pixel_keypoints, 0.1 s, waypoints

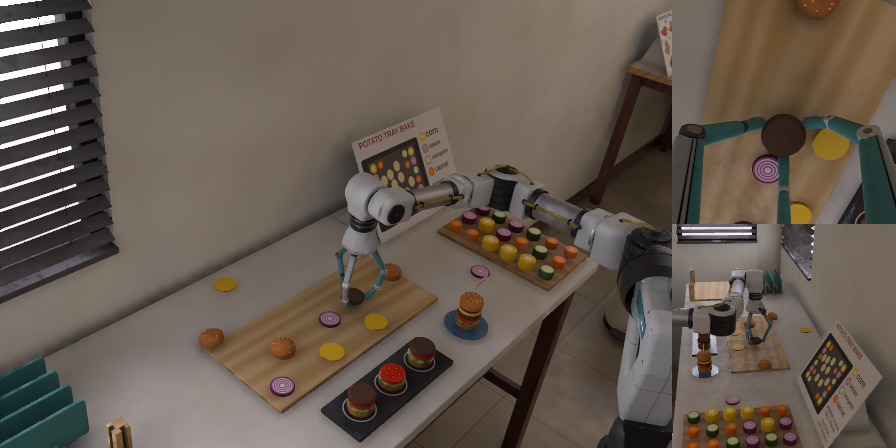R 42 174 1700, -9 84 54, 60 48 -64, 55, tips 0 -34 199, 29 17 199, -29 17 199. Base. Camera 1113, 9 -84 -54

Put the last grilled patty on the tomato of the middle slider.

R522547496510596494524616499t500502500i496498499m503498499 B500500500
